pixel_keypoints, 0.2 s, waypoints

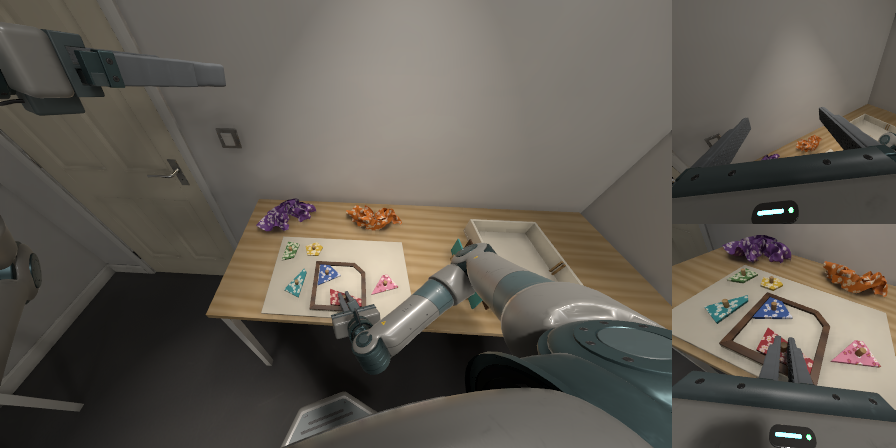R 27 246 759, -20 -17 96, 97 -18 17, 12. L -218 -216 313, 48 -45 76, 87 34 -35, 128. Camera 1638, 0 -69 -73

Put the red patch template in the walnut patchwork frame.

R517637504504609504511607502 L225256500
